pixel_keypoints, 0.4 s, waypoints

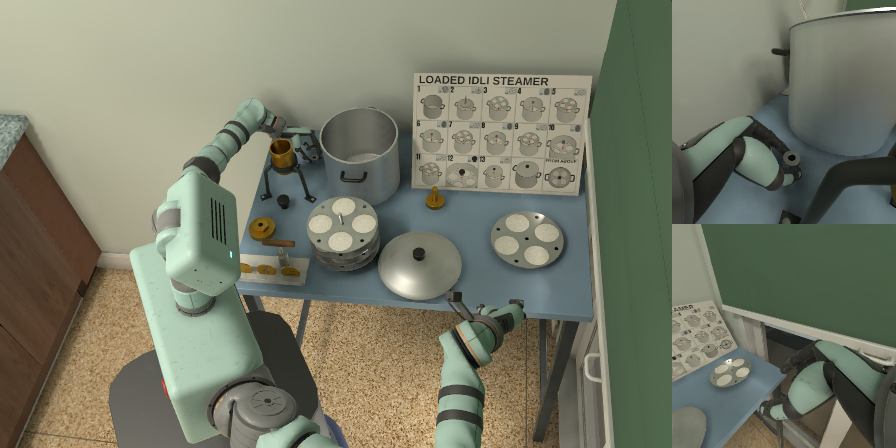R 301 152 1304, -1 -12 99, 99 -17 -1, 29, tips 13 11 105, 13 68 106, 5 37 62. L -60 -183 1928, 44 89 15, -86 46 -23, 8, tips 13 -24 104, 13 -53 105, 5 -37 56. Base. Camera 1412, -12 -61 -78

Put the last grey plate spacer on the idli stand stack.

R676645500648623500670616500t500500500i500500500m500500500 L455314474471377475477372473t500495499i501505499m500500499 B500500500
